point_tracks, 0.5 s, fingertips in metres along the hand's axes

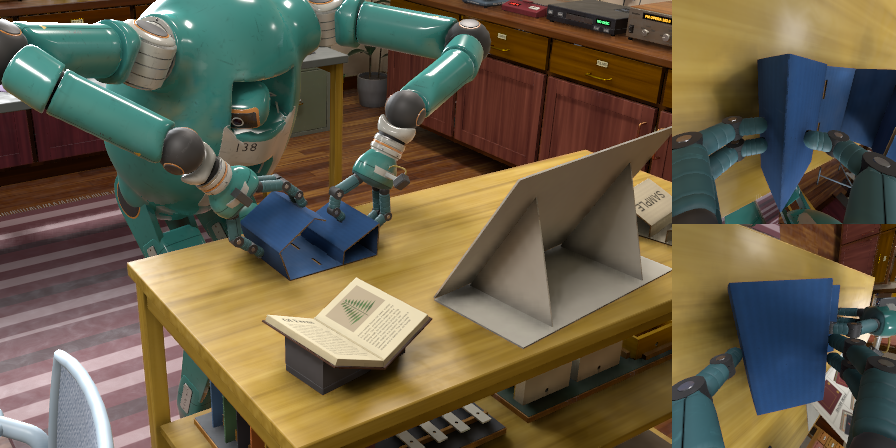R -102 1 1473, 58 48 66, 60 -80 5, 94, tips 0 -55 146, 12 56 146, -12 56 147. L 23 5 1567, -43 90 9, -71 -28 -64, 35, tips 0 28 127, 12 -24 130, -12 -24 130. Base. Camera 687, 1 -91 -41
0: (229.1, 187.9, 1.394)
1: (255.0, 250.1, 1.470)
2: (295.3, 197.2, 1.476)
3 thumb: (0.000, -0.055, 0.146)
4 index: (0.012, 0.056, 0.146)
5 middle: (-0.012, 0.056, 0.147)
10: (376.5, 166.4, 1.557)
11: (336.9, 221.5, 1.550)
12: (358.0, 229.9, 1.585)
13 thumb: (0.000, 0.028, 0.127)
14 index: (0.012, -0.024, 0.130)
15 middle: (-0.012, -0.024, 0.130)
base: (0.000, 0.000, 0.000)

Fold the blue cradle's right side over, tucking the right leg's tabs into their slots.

0: (197.4, 182.9, 1.355)
1: (236.0, 239.5, 1.437)
2: (269.7, 181.7, 1.432)
3 thumb: (0.000, -0.054, 0.146)
4 index: (0.012, 0.054, 0.147)
5 middle: (-0.012, 0.055, 0.147)
10: (375.8, 170.1, 1.559)
11: (339.6, 226.5, 1.558)
12: (354.8, 232.3, 1.584)
13 thumb: (0.000, 0.023, 0.128)
14 index: (0.012, -0.022, 0.129)
15 middle: (-0.012, -0.022, 0.130)
